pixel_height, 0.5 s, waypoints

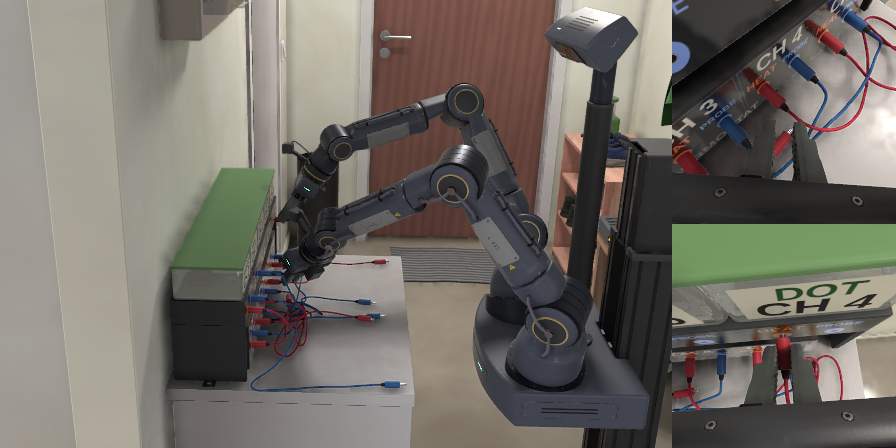R -116 713 1924, -57 82 2, 4 0 100, 11. L -91 799 1755, -42 74 52, 78 0 62, 14. Base. Camera 858, 1 36 93, 100 -1 0

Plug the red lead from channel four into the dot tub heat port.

R278214146500500500489 L289278058 B500500500
